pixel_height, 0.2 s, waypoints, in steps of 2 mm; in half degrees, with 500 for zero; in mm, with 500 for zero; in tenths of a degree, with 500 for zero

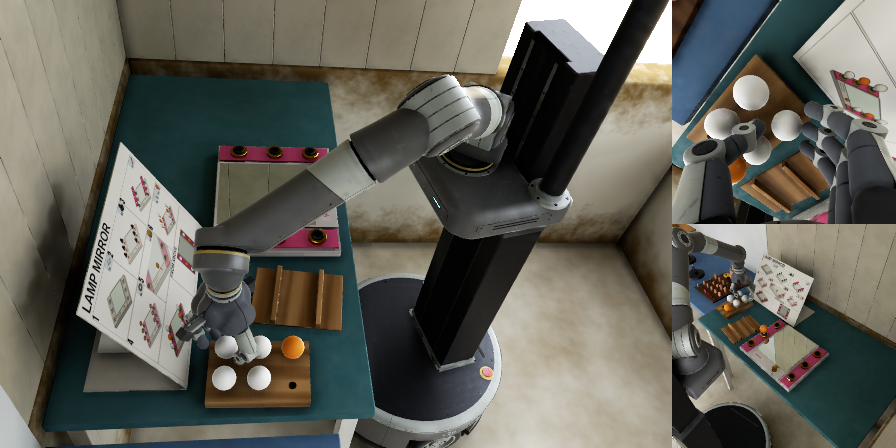R -100 1006 598, 0 100 0, -73 0 68, 49, tips 0 -37 176, 30 35 178, 0 35 178, -30 35 178. Base. Camera 1923, 8 73 68, 99 -11 0

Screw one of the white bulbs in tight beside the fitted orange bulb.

R226344455500500500493t500503500i500496500m500495500r500496500 B500500500
